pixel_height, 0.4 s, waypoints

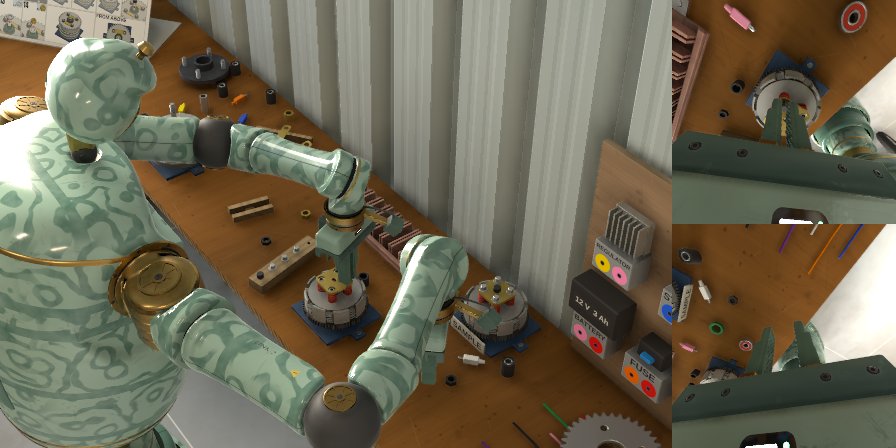R 97 1212 1074, -1 100 0, -18 0 -98, 26. L -25 1264 1334, 0 100 0, -56 0 -83, 8. Base. Camera 1363, -2 65 76, 100 4 0

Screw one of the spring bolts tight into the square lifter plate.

R429366151500501501500 L346273099500522500511 B500500500
